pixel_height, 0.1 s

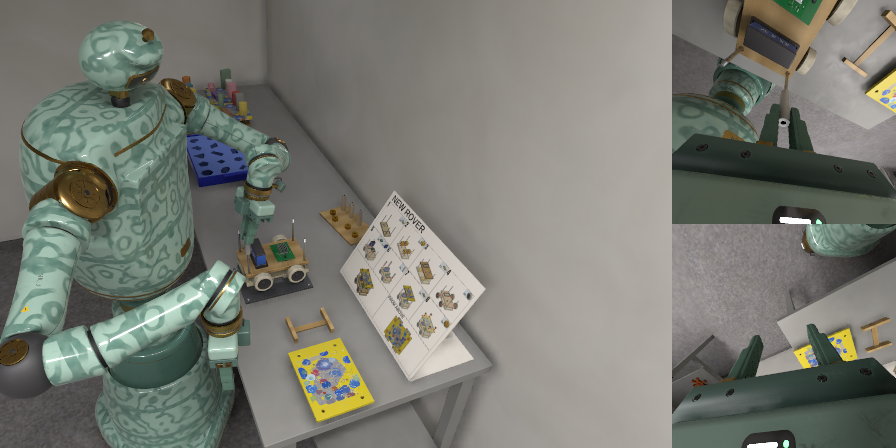R -156 786 589, 1 100 0, -13 0 99, 62. L -181 794 999, -21 96 -16, 62 0 -79, 14. Base. Camera 1008, 4 59 80, 100 -6 0

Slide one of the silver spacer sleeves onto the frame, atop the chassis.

R228367223 L246237212500500500486 B500500500
